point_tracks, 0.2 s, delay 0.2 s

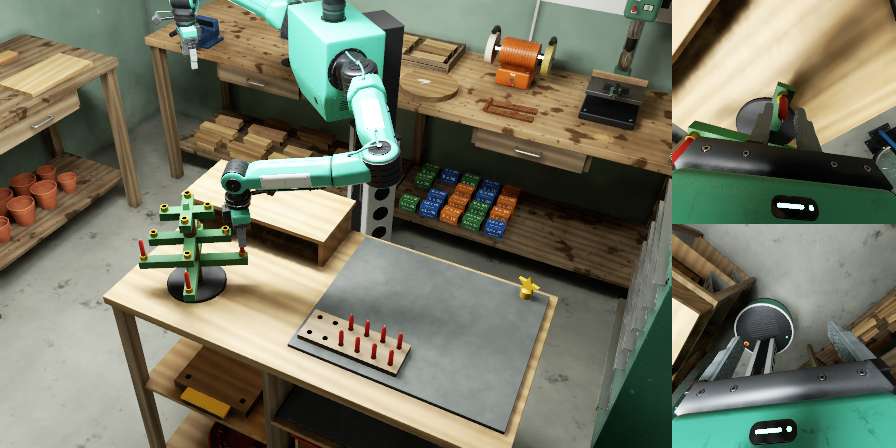R -498 -566 2217, -2 78 62, -41 -58 71, 110. L -261 40 1794, -4 78 63, 24 61 -75, 28. Base. Camera 1319, 2 -78 -62
0: (184.5, 23.0, 2.143)
1: (193.7, 64.9, 2.171)
2: (184.2, 49.8, 2.263)
10: (237.7, 202.9, 1.719)
11: (241.5, 243.2, 1.776)
12: (239.1, 232.2, 1.812)
base: (0.000, 0.000, 0.000)

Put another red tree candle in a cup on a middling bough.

0: (184.6, 22.9, 2.143)
1: (193.7, 64.8, 2.172)
2: (184.2, 49.8, 2.264)
10: (246.0, 196.3, 1.684)
11: (250.9, 237.3, 1.742)
12: (246.2, 226.6, 1.777)
